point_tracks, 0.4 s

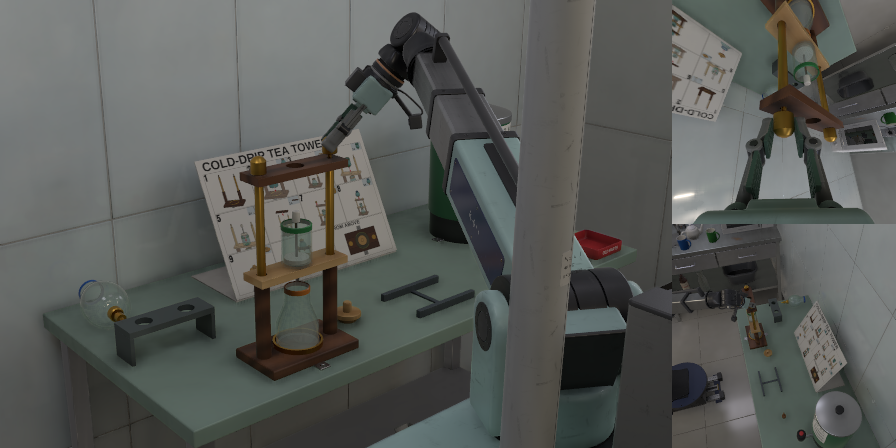R -7 -149 1619, -64 72 26, 0 33 -94, 26. Base. Camera 791, 0 -94 -33
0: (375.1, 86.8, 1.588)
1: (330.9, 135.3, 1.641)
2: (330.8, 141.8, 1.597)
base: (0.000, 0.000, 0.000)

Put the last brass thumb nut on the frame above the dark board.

0: (374.8, 92.4, 1.584)
1: (331.3, 141.9, 1.631)
2: (330.2, 144.7, 1.612)
